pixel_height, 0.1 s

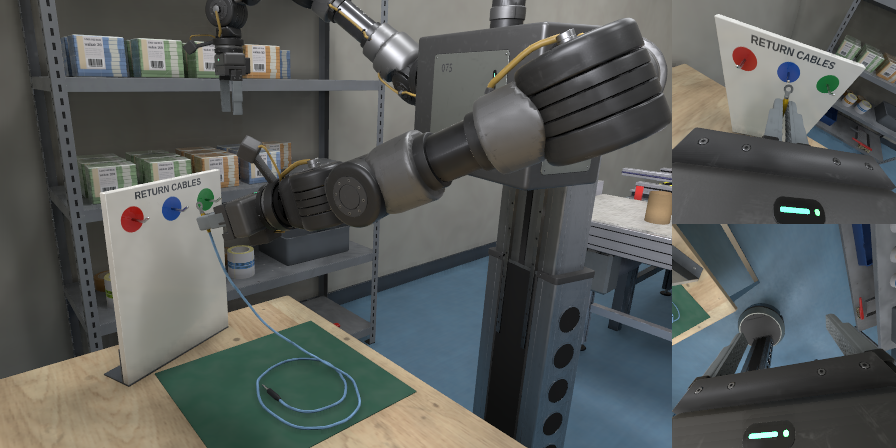R -244 68 1179, 0 100 0, -41 0 91, 110. L -185 203 698, -82 30 48, 49 -5 87, 6. Base. Camera 451, 0 28 96, 100 -1 0

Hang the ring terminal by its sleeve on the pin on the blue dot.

R231107383 L208220247497502506494 B500500500
